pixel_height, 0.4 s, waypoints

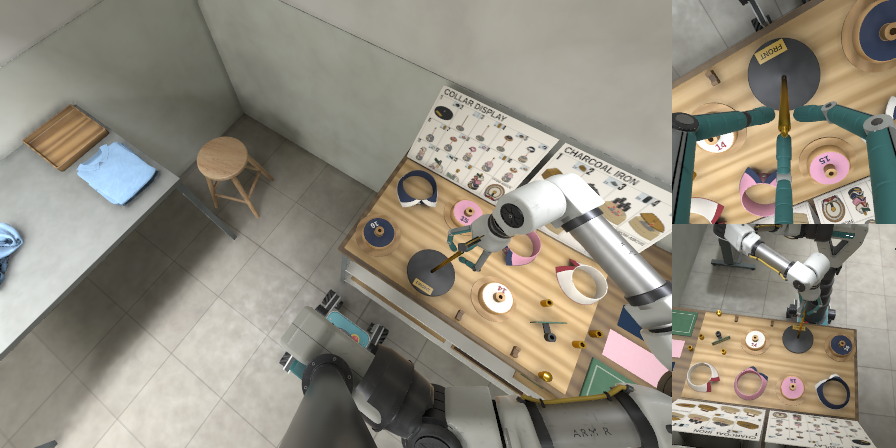R 336 751 209, 0 100 0, 5 0 100, 21, tips 0 -17 199, 15 9 199, -15 9 199. Base. Camera 1038, 0 93 36, 100 0 0

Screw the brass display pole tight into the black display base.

R460251287500496500495t500503500i497499500m503499500 B500500500
